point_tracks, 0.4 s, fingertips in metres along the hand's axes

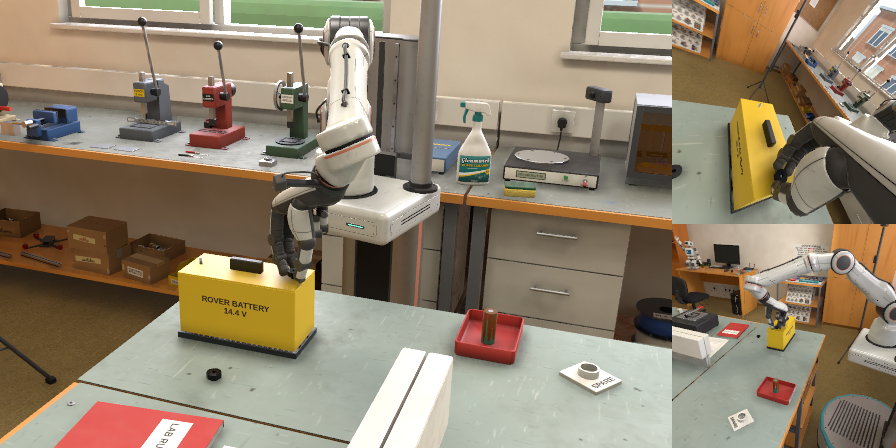R -75 80 1366, -3 95 33, -50 -30 81, 16, tips 21 48 176, 34 85 177, 9 87 177, -14 61 80, -31 59 72. Base. Camera 686, 2 -94 -33
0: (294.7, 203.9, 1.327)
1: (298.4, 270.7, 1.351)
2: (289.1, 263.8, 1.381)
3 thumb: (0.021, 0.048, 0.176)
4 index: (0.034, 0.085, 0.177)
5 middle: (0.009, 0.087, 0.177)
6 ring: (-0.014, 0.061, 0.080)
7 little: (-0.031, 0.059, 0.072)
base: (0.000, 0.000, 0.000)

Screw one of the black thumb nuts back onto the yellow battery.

0: (292.9, 204.2, 1.327)
1: (290.6, 269.6, 1.357)
2: (294.8, 265.4, 1.376)
3 thumb: (0.022, 0.069, 0.169)
4 index: (0.032, 0.076, 0.174)
5 middle: (0.008, 0.077, 0.174)
6 ring: (-0.014, 0.061, 0.079)
7 little: (-0.030, 0.059, 0.073)
